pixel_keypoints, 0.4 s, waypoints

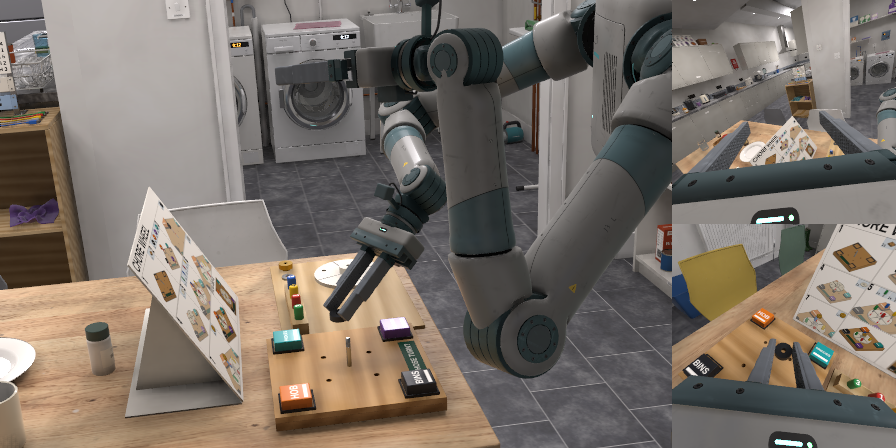R 6 142 1444, -58 78 -22, -60 -23 77, 30. L -19 -212 1197, -66 -7 75, 75 -16 64, 128. Base. Camera 738, -6 -94 -33

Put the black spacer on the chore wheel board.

R550563484513650491506644476 L545265500524270500444278500 B500500500
